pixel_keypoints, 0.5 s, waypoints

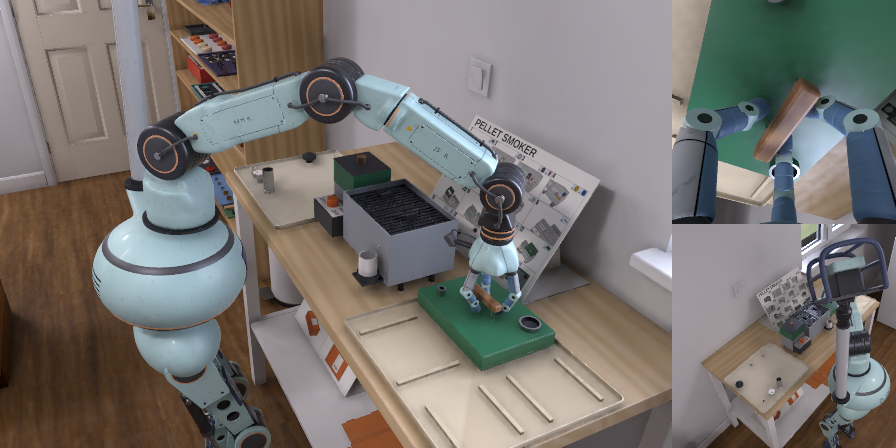R 297 155 1182, 1 87 50, 92 -21 34, 32, tips 0 -24 146, 21 12 147, -20 12 147. Base. Camera 786, -1 -87 -50

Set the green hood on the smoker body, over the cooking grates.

R656539500642619503656613497t500510500i492496500m509495500 B500500500
